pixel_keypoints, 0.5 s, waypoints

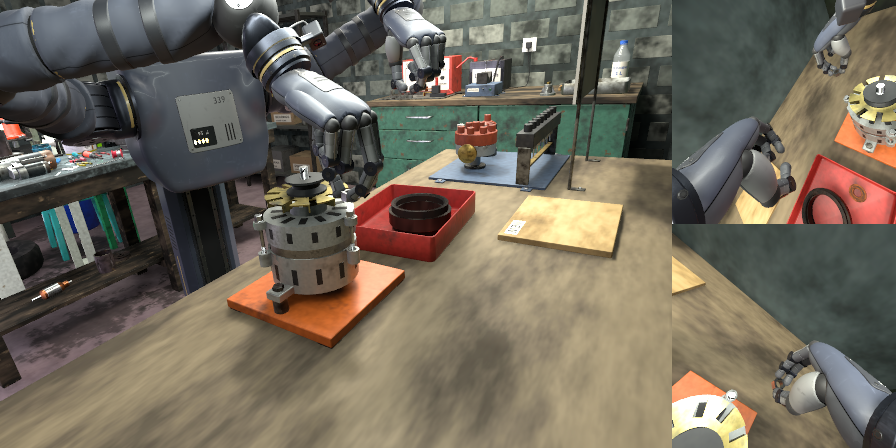R 14 -43 488, 10 92 37, 83 13 -54, 11, tips 15 34 124, 23 62 125, 6 59 125, -10 43 56, -22 42 51. L 120 -208 682, 9 93 37, -40 -30 87, 7, tips 18 -32 107, 18 -63 108, 6 -43 74, -10 -40 66, -21 -39 60. Camera 345, -9 -92 -37

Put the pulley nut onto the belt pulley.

R468243607473393589487393607t502513496i498490497m500494498r499500500l500500500 L570185500569307497576308503t500500500i500501501m500500500r500500500l501500499
